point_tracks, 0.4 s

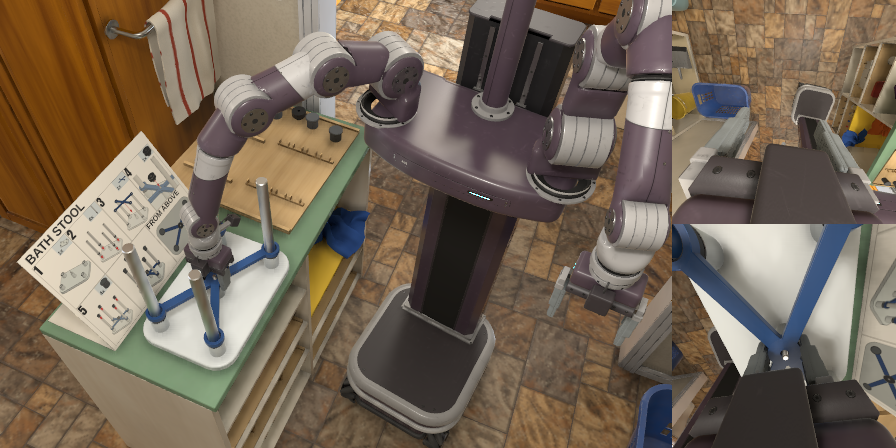R -280 128 1395, -1 62 78, -91 -32 25, 43. L 394 152 947, 1 68 74, -86 -37 36, 94. Base. Camera 2051, 1 -63 -78
0: (206.2, 247.7, 1.302)
1: (226.2, 283.2, 1.388)
2: (202.5, 273.7, 1.403)
10: (610.3, 272.3, 0.859)
11: (550.1, 304.1, 0.968)
12: (623.0, 335.3, 0.927)
base: (0.000, 0.000, 0.000)

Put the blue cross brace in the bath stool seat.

0: (206.3, 247.9, 1.303)
1: (229.4, 284.7, 1.386)
2: (199.5, 272.6, 1.406)
10: (610.5, 272.4, 0.859)
11: (550.2, 304.1, 0.968)
12: (623.0, 335.4, 0.927)
